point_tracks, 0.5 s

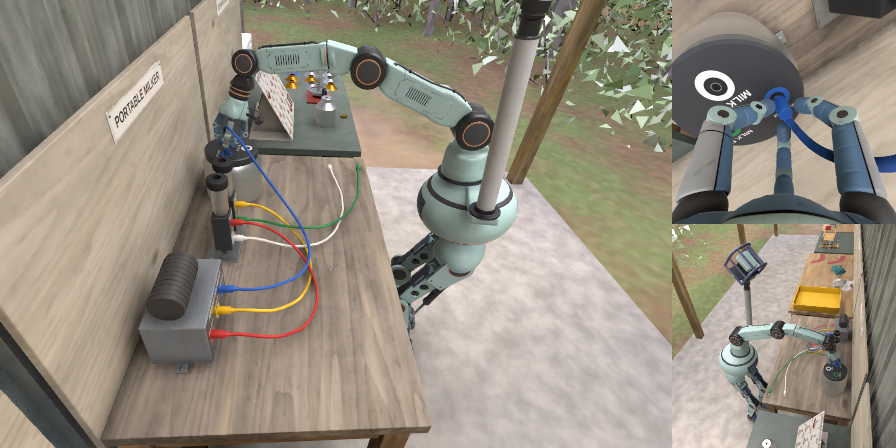R -346 -254 1196, -36 84 42, -74 2 -67, 26, tips 0 -20 146, 19 10 147, -18 10 146. Base. Camera 1607, 8 -78 -63
0: (234.7, 105.8, 1.146)
1: (232.1, 143.4, 1.212)
2: (218.5, 141.6, 1.181)
3: (0.000, -0.020, 0.146)
4: (0.019, 0.010, 0.147)
5: (-0.018, 0.010, 0.146)
base: (0.000, 0.000, 0.000)

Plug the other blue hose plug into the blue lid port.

0: (234.6, 106.7, 1.146)
1: (232.0, 144.2, 1.212)
2: (218.5, 142.5, 1.181)
3: (0.000, -0.020, 0.147)
4: (0.016, 0.010, 0.147)
5: (-0.016, 0.009, 0.146)
